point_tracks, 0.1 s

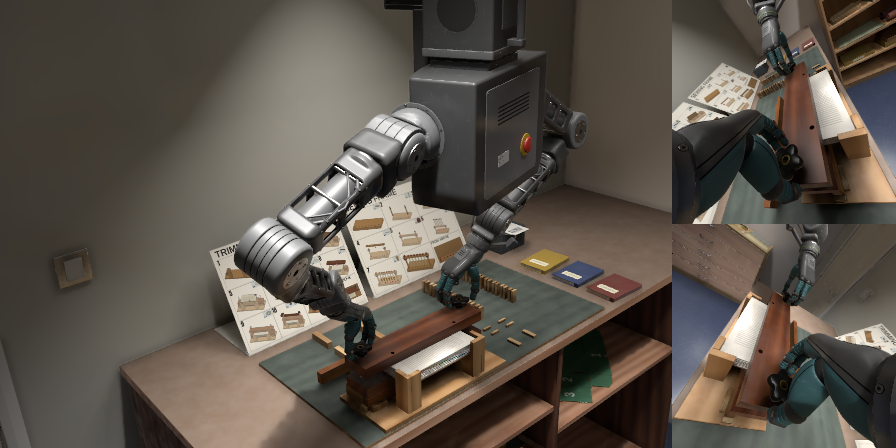R 314 190 1817, 6 92 40, -93 20 -32, 58, tips 15 10 124, 24 84 125, 6 84 125, -10 41 66. L 53 282 1642, 5 92 39, -51 36 -78, 59, tips 15 -10 124, 24 -84 125, 6 -84 125, -10 -40 66. Base. Camera 1059, -6 -92 -39
0: (459.5, 255.3, 1.769)
1: (472.4, 294.4, 1.829)
2: (445.3, 301.5, 1.804)
3: (0.015, 0.010, 0.124)
4: (0.024, 0.084, 0.125)
5: (0.006, 0.084, 0.125)
6: (-0.010, 0.041, 0.066)
10: (356.1, 300.0, 1.596)
11: (349.6, 354.8, 1.611)
12: (366.4, 337.8, 1.673)
13: (0.015, -0.010, 0.124)
14: (0.024, -0.084, 0.125)
15: (0.006, -0.084, 0.125)
16: (-0.010, -0.040, 0.066)
base: (0.000, 0.000, 0.000)

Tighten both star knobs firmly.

0: (459.0, 255.1, 1.771)
1: (469.7, 293.0, 1.837)
2: (447.1, 303.0, 1.797)
5: (0.006, 0.083, 0.125)
10: (356.5, 299.9, 1.595)
11: (353.8, 355.5, 1.607)
12: (363.2, 337.0, 1.676)
16: (-0.010, -0.040, 0.065)
